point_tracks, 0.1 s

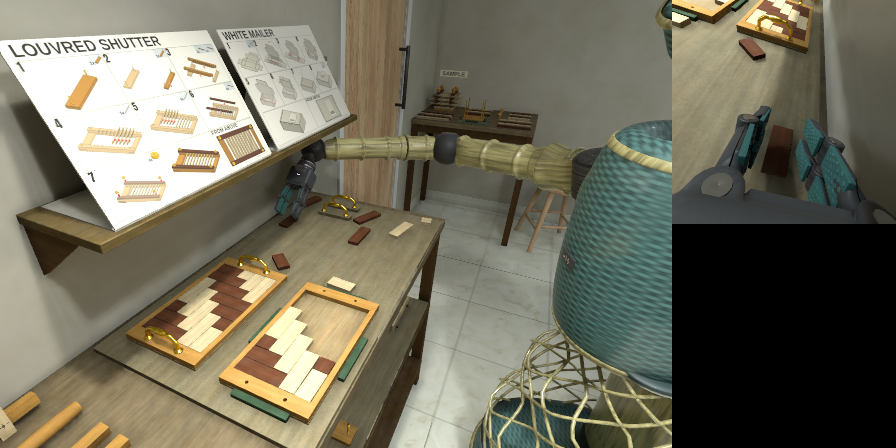R -156 -46 1293, -34 90 -26, -89 -22 41, 45. Camera 634, 0 -88 -47
0: (300.7, 176.7, 1.325)
1: (295.6, 210.8, 1.280)
2: (278.9, 206.7, 1.306)

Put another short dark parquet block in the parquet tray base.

0: (300.6, 177.2, 1.327)
1: (295.5, 211.3, 1.282)
2: (278.8, 207.2, 1.309)
